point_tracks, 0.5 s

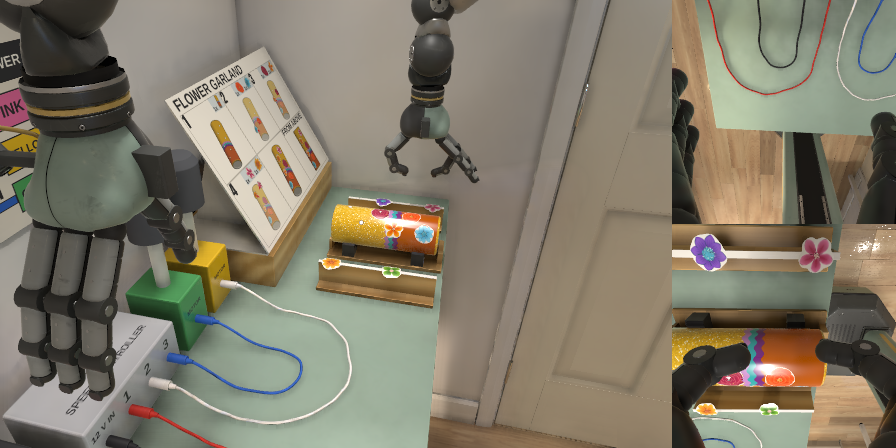R 167 -97 956, 0 86 51, 99 7 -13, 43, tips 0 -32 129, 23 103 129, 0 29 131, -23 103 129. L -159 60 381, 0 86 52, 25 -50 83, 126, tips 0 76 145, 23 -74 147, 0 -74 147, -23 -74 147. Base. Camera 556, 0 -85 -52
0: (424.3, 115.8, 0.895)
1: (402.8, 173.4, 0.960)
2: (434.7, 175.3, 0.952)
3: (0.000, -0.032, 0.129)
4: (0.023, 0.103, 0.129)
5: (0.000, 0.029, 0.131)
6: (-0.023, 0.103, 0.129)
10: (95.9, 158.1, 0.318)
11: (182.2, 248.1, 0.441)
12: (69.3, 367.4, 0.320)
13: (0.000, 0.076, 0.145)
14: (0.023, -0.074, 0.147)
15: (0.000, -0.074, 0.147)
16: (-0.023, -0.074, 0.147)
base: (0.000, 0.000, 0.000)

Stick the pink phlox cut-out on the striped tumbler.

0: (439.7, 122.6, 0.938)
1: (426.0, 183.1, 0.980)
2: (440.3, 173.3, 1.020)
3: (0.000, -0.030, 0.128)
4: (0.023, 0.102, 0.130)
5: (0.000, 0.028, 0.131)
6: (-0.023, 0.102, 0.130)
10: (96.1, 157.8, 0.318)
11: (182.5, 247.8, 0.441)
12: (69.7, 367.2, 0.320)
